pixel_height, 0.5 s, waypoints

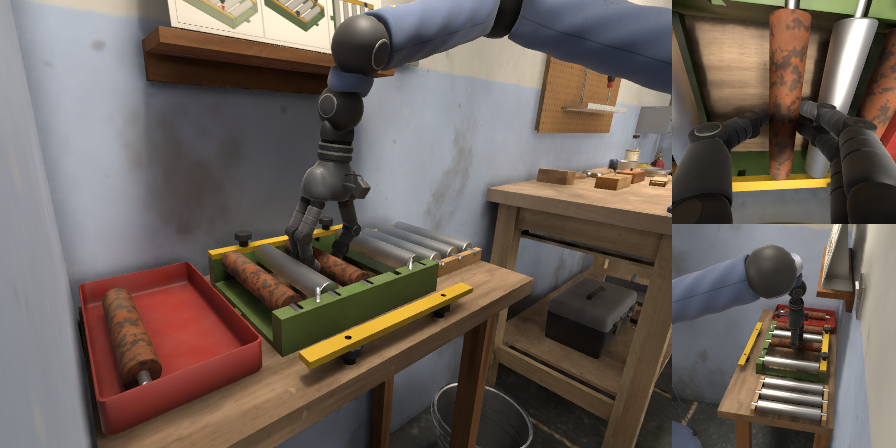R -20 236 605, -10 99 -1, -78 -9 -61, 36, tips 0 -30 177, 15 28 178, -15 28 179. Base. Camera 298, 1 27 96, 100 -2 0

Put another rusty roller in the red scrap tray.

R322257059500500500483t500529488i500479492m500479492
